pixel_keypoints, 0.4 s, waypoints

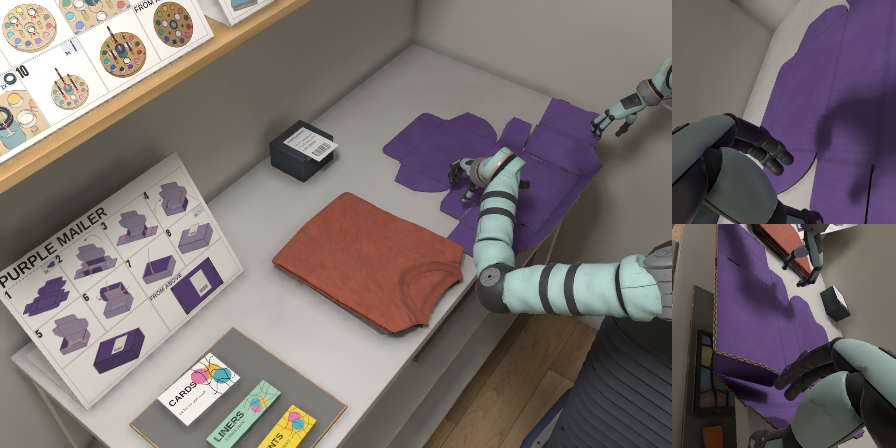R 657 -218 1635, -8 57 82, -99 7 -14, 39, tips 12 13 104, 18 65 105, 3 65 105. L 288 -83 1582, -24 61 76, 25 79 -55, 44, tips 13 -10 105, 18 -66 105, 4 -66 105. Base. Camera 1140, 0 -69 -72

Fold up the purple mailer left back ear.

R772299492771360484743360490t501498500i500502500m500502500 L629418507611481509604453505t500495500i500504500m500502500 B500500500
